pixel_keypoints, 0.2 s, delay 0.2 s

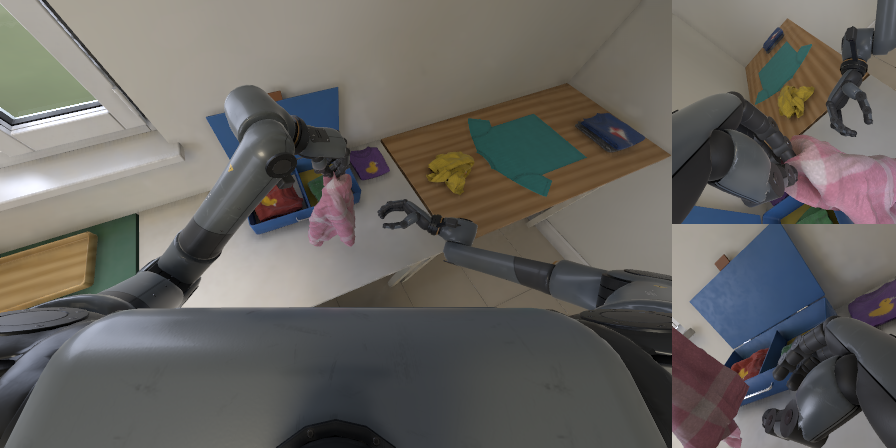R 155 -17 711, -94 30 15, -21 -87 44, 30, tips 17 24 123, 26 70 125, 6 70 125, -15 70 121. L -10 -120 518, 3 30 95, -92 38 -9, 0, tips 18 -44 122, 24 -58 123, 6 -52 126, -13 -50 121. Base. Head 0 63. Camera 779, 0 -45 -89

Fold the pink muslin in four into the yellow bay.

R581471504547499501542483495t500500500i500499500m500500500r500500500 L490366505489421503497418501t503476488i499512496m500513493r500500500
